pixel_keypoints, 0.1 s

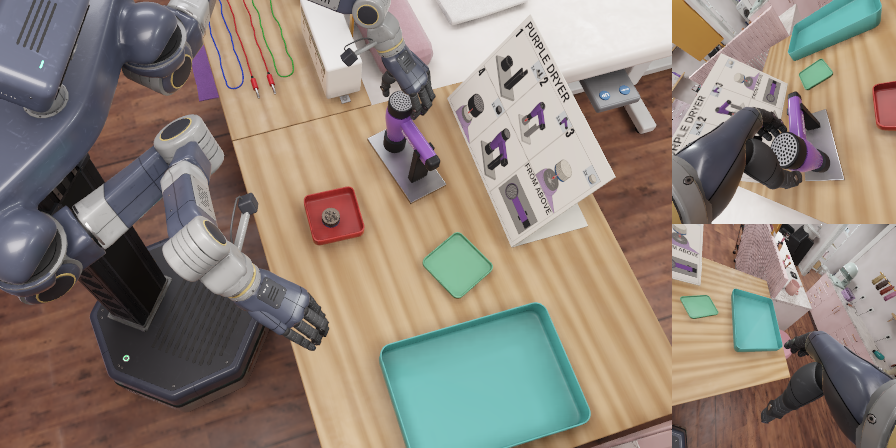R -77 141 1096, -1 41 91, 94 32 -13, 96, tips 15 -12 123, 21 106 124, 4 106 125, -13 107 122, -28 104 102. L 143 -265 1504, -2 40 92, -76 -60 25, 66, tips 15 -6 125, 21 -87 125, 4 -87 125, -12 -87 121, -27 -88 109. Base. Camera 1450, 1 -41 -91

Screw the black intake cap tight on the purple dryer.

R447594500418612500485648500 L570268500545307497583330502t500499500i500500500m500500500l500499500 B500500500
